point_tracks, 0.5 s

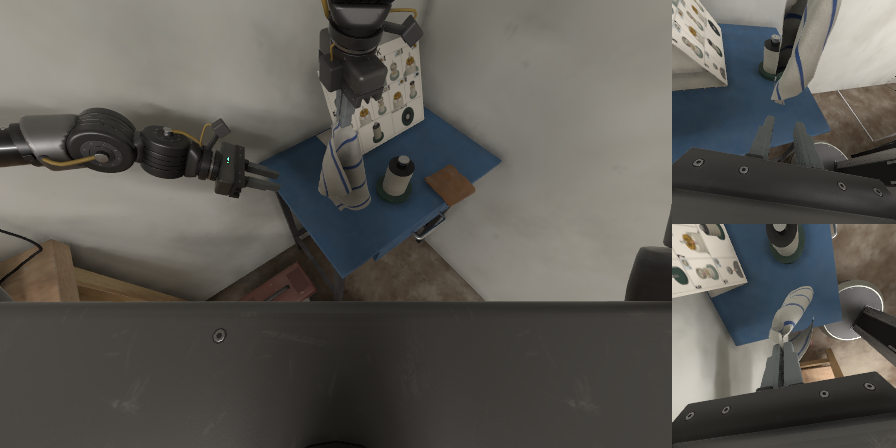R 14 -198 422, -8 36 93, 51 81 -27, 3. L -148 -103 539, 81 14 57, 18 87 -47, 28. Base. Head 0 62. Camera 1440, 0 -47 -88
0: (352.2, 47.1, 0.310)
1: (339.3, 112.6, 0.425)
2: (345.7, 121.0, 0.419)
10: (217.2, 165.4, 0.470)
11: (273.4, 187.7, 0.528)
12: (272.3, 172.1, 0.551)
base: (0.000, 0.000, 0.000)
head: (-0.001, 1.081)

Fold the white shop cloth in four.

0: (352.3, 47.2, 0.310)
1: (339.3, 112.6, 0.425)
2: (345.9, 121.2, 0.419)
